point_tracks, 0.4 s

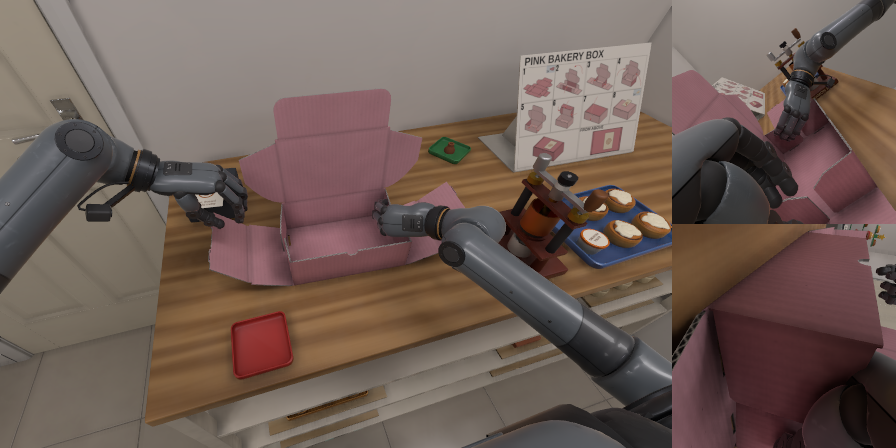R 119 -21 717, -12 -30 95, -99 9 -10, 0, tips 10 39 122, 24 52 124, 6 52 125, -13 52 121. L -196 -11 565, 27 60 75, -92 39 2, 21, tips 17 -28 124, 25 -65 124, 6 -65 125, -14 -66 121. Base. Head -17 47. Camera 1420, 0 -68 -73
0: (404.3, 230.6, 0.604)
1: (391.2, 213.5, 0.718)
2: (382.8, 214.3, 0.716)
3: (0.010, 0.039, 0.122)
4: (0.024, 0.052, 0.124)
5: (0.006, 0.052, 0.125)
6: (-0.013, 0.052, 0.121)
10: (184.7, 168.1, 0.475)
11: (216.5, 221.3, 0.565)
12: (236.9, 212.4, 0.565)
13: (0.017, -0.028, 0.124)
14: (0.025, -0.065, 0.124)
15: (0.006, -0.065, 0.125)
16: (-0.014, -0.066, 0.121)
base: (0.000, 0.000, 0.000)
head: (-0.290, 0.824)

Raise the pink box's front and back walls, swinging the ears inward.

0: (404.7, 234.8, 0.611)
1: (391.8, 217.1, 0.726)
2: (383.4, 217.9, 0.724)
3: (0.020, 0.066, 0.110)
4: (0.023, 0.040, 0.118)
5: (0.006, 0.042, 0.120)
6: (-0.013, 0.047, 0.119)
10: (120.9, 201.0, 0.481)
11: (175.6, 242.1, 0.574)
12: (192.4, 230.7, 0.568)
13: (0.016, -0.028, 0.124)
16: (-0.014, -0.065, 0.121)
head: (-0.289, 0.824)
